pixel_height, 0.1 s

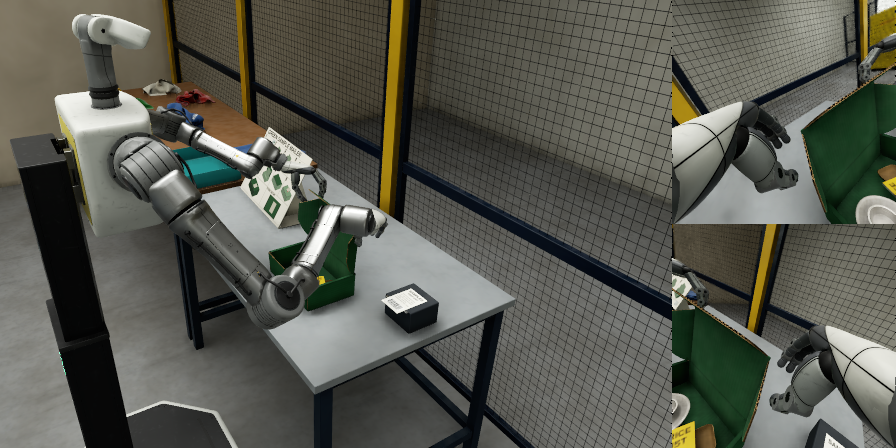R 99 836 1469, -10 90 43, 60 -29 75, 43, tips 14 21 134, 25 80 135, 6 80 135, -12 81 132. L -68 837 1738, 34 90 -28, -94 29 -20, 43, tips 14 -22 134, 25 -80 136, 7 -80 135, -11 -81 132. Base. Camera 1063, 1 48 88, 100 -2 0

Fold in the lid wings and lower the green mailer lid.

R356233227501500497501t500500500 L312200226501499498501t499501499i500501500m500500500r500500500 B500500500
